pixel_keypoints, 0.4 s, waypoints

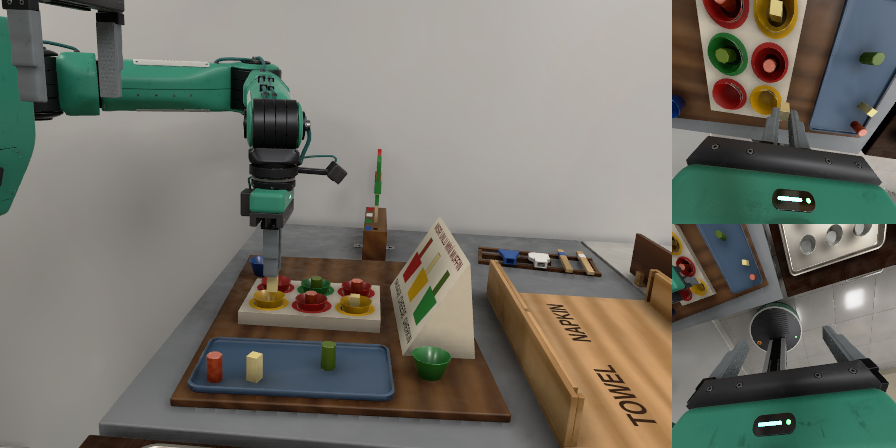R -247 -130 550, -4 97 25, -18 24 -95, 110. L -95 63 863, -4 97 24, -6 24 -97, 14. Base. Camera 386, 4 -97 -25

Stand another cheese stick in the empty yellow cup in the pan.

R232114501278292501195295501 L436445543433562545436554539
